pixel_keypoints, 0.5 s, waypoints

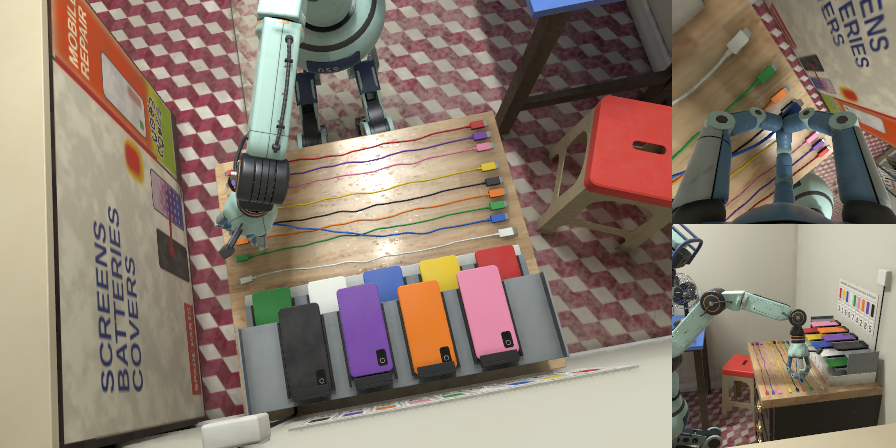R -178 8 1061, -26 30 92, -55 -83 12, 1, tips 0 -11 132, 7 3 131, -6 3 133. Base. Camera 1054, -7 -28 -96

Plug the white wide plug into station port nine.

R418434547411469543407459543t500507496i493497495m510494492 B500500500
